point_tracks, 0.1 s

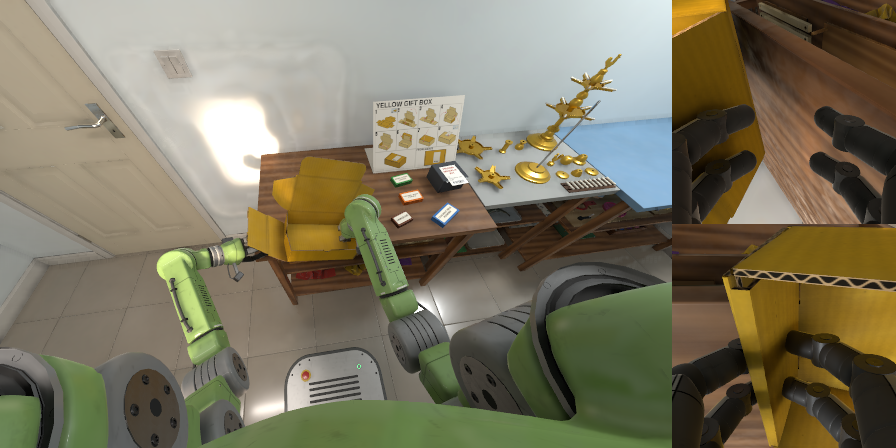R 52 38 818, -7 27 96, -98 14 -11, 4, tips 19 -12 146, 18 7 145, -18 4 144, -18 -15 148. L -232 71 762, 71 -14 69, -56 47 68, 40, tips 19 28 146, 18 -28 147, -18 -28 146, -18 27 147. Base. Head -8 55. Camera 1522, 0 -57 -82
0: (354.3, 224.8, 0.703)
1: (352.5, 232.8, 0.819)
2: (346.2, 233.8, 0.817)
3: (0.019, -0.012, 0.146)
4: (0.018, 0.007, 0.145)
5: (-0.018, 0.004, 0.144)
6: (-0.018, -0.015, 0.148)
10: (230.2, 251.9, 0.679)
11: (263.7, 247.5, 0.782)
12: (270.0, 240.3, 0.741)
13: (0.019, 0.028, 0.146)
14: (0.018, -0.028, 0.147)
15: (-0.018, -0.028, 0.146)
16: (-0.018, 0.027, 0.147)
base: (0.000, 0.000, 0.000)
head: (-0.141, 0.959)

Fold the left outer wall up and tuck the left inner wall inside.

0: (354.3, 225.0, 0.702)
1: (352.1, 233.0, 0.819)
2: (346.8, 233.8, 0.817)
3: (0.019, 0.009, 0.135)
4: (0.018, -0.021, 0.128)
5: (-0.018, -0.024, 0.127)
6: (-0.018, 0.020, 0.127)
10: (233.7, 240.3, 0.684)
11: (268.1, 241.7, 0.781)
12: (274.2, 232.9, 0.740)
14: (0.018, -0.029, 0.147)
15: (-0.018, -0.028, 0.147)
16: (-0.018, 0.028, 0.147)
